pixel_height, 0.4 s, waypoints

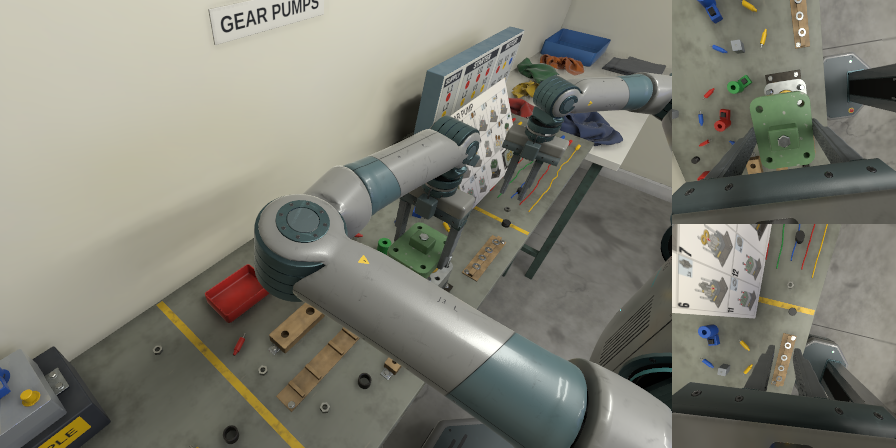R 488 607 779, 0 100 0, 81 0 -59, 35. L 203 587 547, -1 100 0, 75 0 -66, 96. Base. Camera 777, 3 69 72, 100 -4 0

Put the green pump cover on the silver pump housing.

R512190170501500500500 L429248180500500500490 B500500500
